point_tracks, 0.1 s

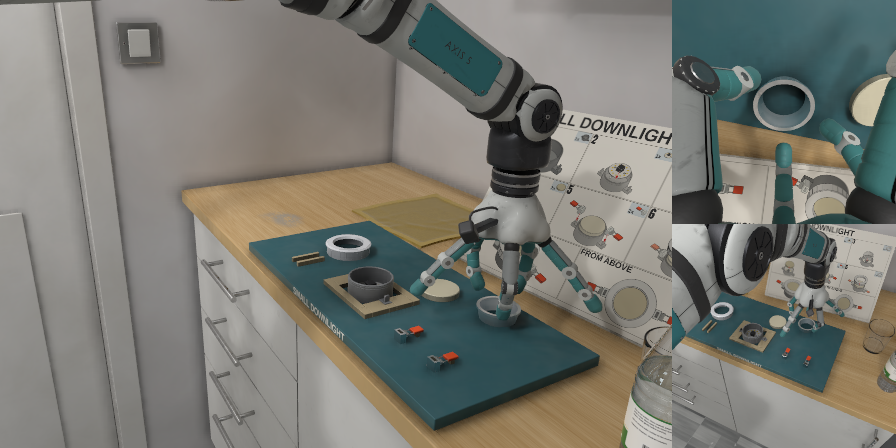R 226 97 805, -2 94 35, 17 -35 92, 73, tips 0 -44 146, 113 -36 129, 26 36 146, -27 36 146, -113 -36 129. Camera 426, 1 -94 -35
0: (509.9, 211.1, 0.763)
1: (502.5, 309.4, 0.762)
2: (496.5, 278.5, 0.848)
3: (0.000, -0.044, 0.146)
4: (0.113, -0.036, 0.129)
5: (0.026, 0.036, 0.146)
6: (-0.027, 0.036, 0.146)
7: (-0.113, -0.036, 0.129)

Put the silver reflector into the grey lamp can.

0: (508.5, 220.0, 0.767)
1: (501.0, 316.3, 0.770)
2: (495.6, 287.4, 0.849)
3: (0.000, -0.040, 0.146)
4: (0.112, -0.036, 0.129)
5: (0.023, 0.032, 0.146)
6: (-0.024, 0.033, 0.146)
7: (-0.112, -0.036, 0.129)
